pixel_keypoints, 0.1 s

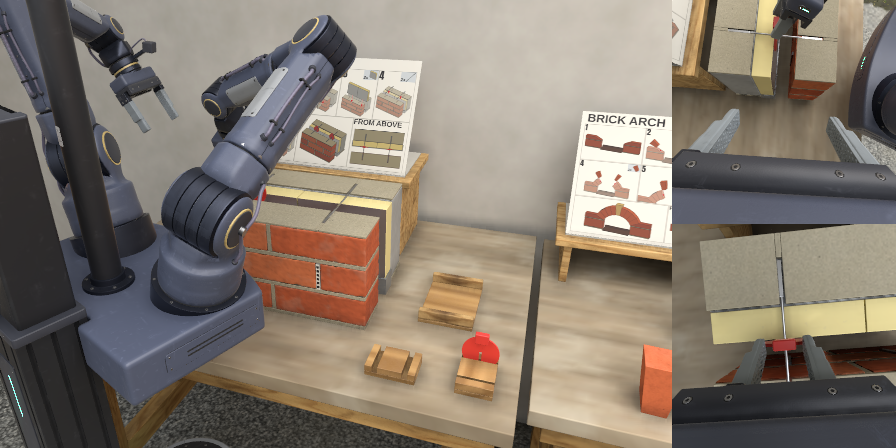R -204 -117 1366, 15 66 73, 94 14 -32, 42. L -418 -246 1361, 50 84 22, -34 42 -84, 101. Base. Camera 766, -2 -90 -44

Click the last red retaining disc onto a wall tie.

R400361496403417496426421496 L295277500308355500338334500 B500500500
